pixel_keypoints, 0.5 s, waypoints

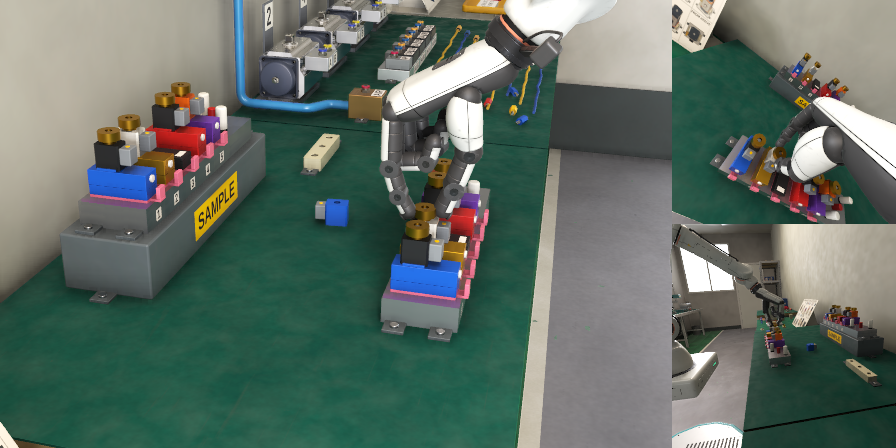R 104 -25 1022, -2 92 40, -97 -12 22, 6, tips 15 47 177, 29 86 179, 9 63 100, -14 58 88, -31 57 79. Base. Camera 517, 2 -91 -41

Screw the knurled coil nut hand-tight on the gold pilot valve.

R594316499602468499574463500t506494500i493505500m500500500r500500500l501500500 B500500500
